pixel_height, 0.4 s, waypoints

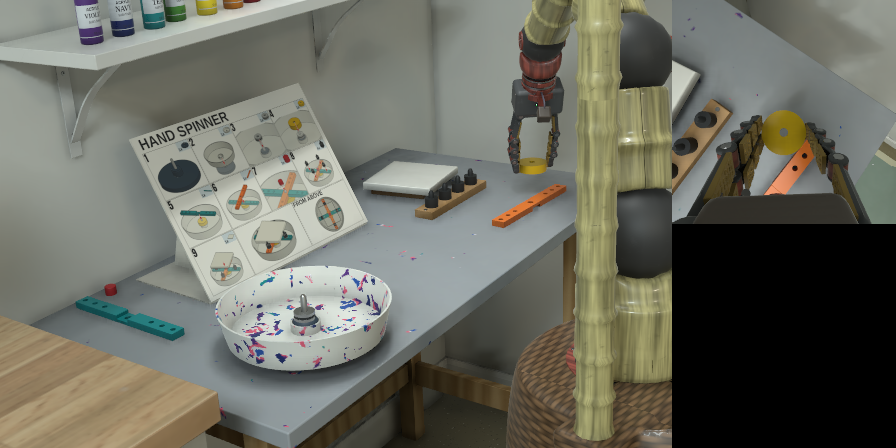R 350 633 1969, 0 93 36, 100 0 1, 56. Base. Camera 703, -3 35 93, 100 8 0

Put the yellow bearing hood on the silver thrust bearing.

R497161104497480503491 B500500500
